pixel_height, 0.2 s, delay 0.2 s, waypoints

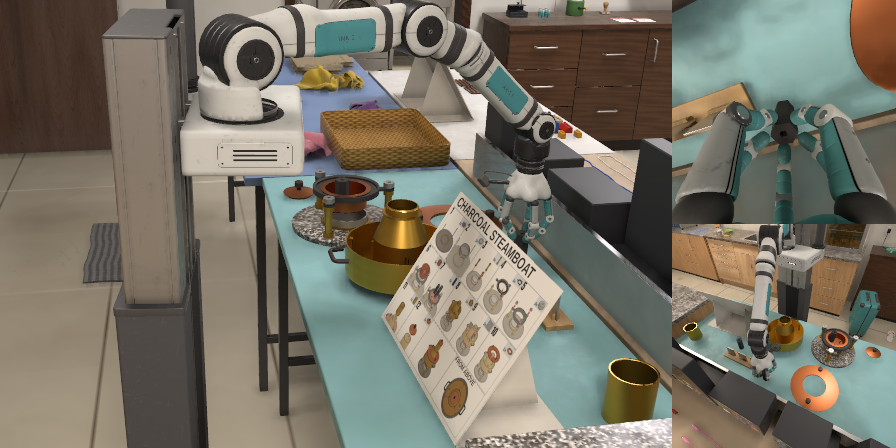R 440 769 1771, 0 100 0, 88 0 47, 37, tips 0 -27 146, 25 -8 147, 16 22 146, -15 22 147, -25 -8 147. Base. Camera 847, 1 39 92, 100 -2 0

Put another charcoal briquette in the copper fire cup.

R521233073500500500477t500505500i494502500m496494500r504494500l507503500 B500500500
